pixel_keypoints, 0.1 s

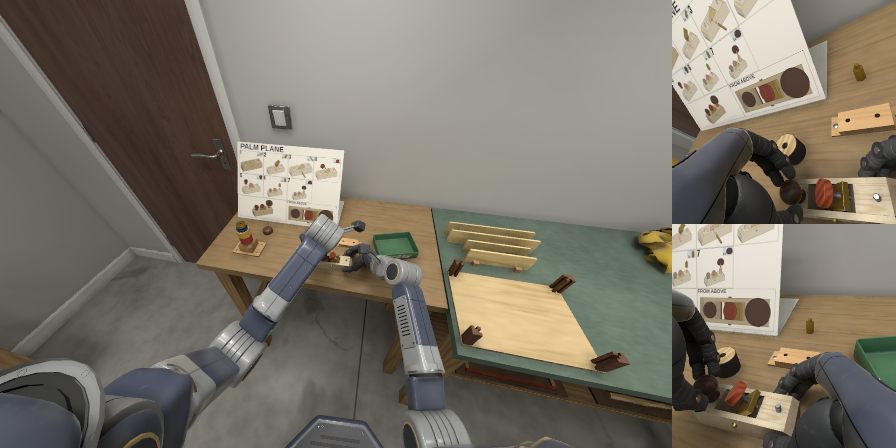R 35 130 744, -66 45 60, 18 -68 71, 32, tips 15 23 124, 25 70 125, 6 70 125, -10 43 56, -22 42 51. L -49 94 725, 1 72 69, 36 64 -68, 26, tips 15 -27 124, 24 -67 125, 6 -68 125, -10 -41 61, -22 -40 54. Base. Head 6 43. Camera 626, 0 -73 -68

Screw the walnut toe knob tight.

R537537502508564509511551495t504534488i498483495m499485494r500499500l500500500 L483502500488547508481537492t500498501i500503501m500504501r500501506l501501506 B500500500 E500500
